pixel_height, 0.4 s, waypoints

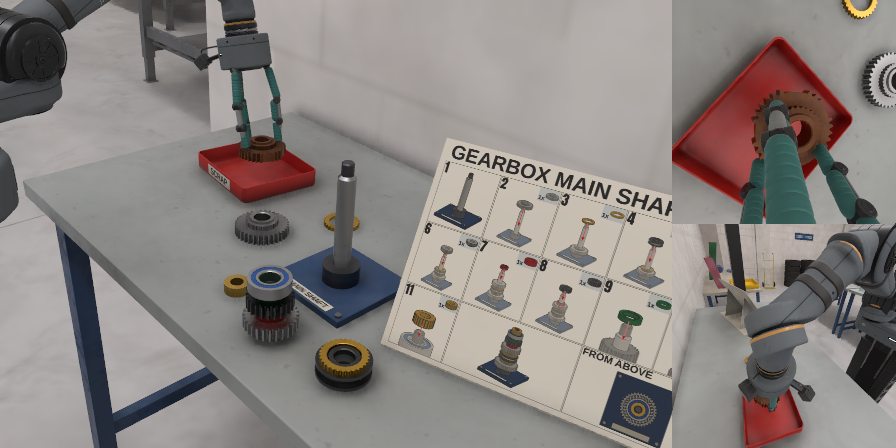R -130 528 1268, 17 96 -24, 53 -29 -79, 67. Camera 614, 3 49 87, 100 -5 0

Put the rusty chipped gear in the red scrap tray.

R256147066499500499491
